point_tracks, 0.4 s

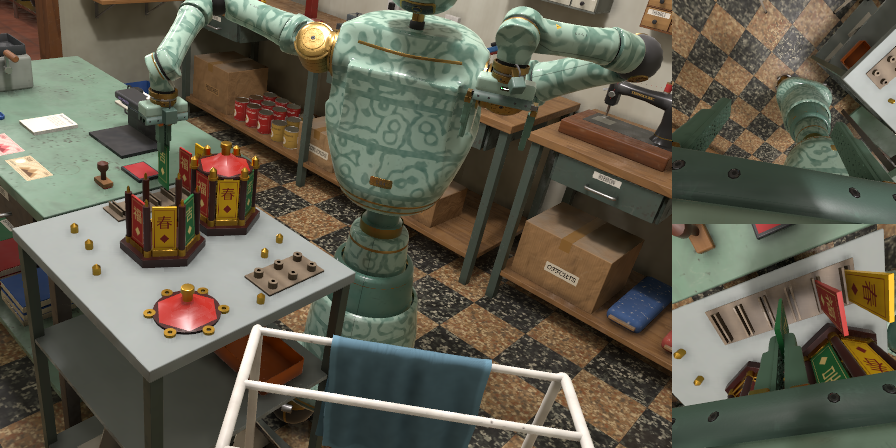R -440 -198 1624, -13 86 50, 77 -23 60, 4. L 315 -176 1286, -13 86 49, -95 -26 20, 110. Base. Camera 852, 13 -86 -50
0: (162.4, 100.7, 1.564)
1: (158.2, 146.2, 1.617)
2: (166.9, 144.8, 1.631)
10: (506.7, 78.0, 1.227)
11: (459.4, 128.5, 1.298)
12: (523.5, 143.2, 1.273)
base: (0.000, 0.000, 0.000)

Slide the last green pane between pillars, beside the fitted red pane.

0: (139.0, 102.8, 1.505)
1: (135.9, 149.4, 1.561)
2: (144.4, 149.0, 1.569)
10: (506.7, 78.1, 1.226)
11: (459.4, 128.6, 1.298)
12: (523.4, 143.3, 1.273)
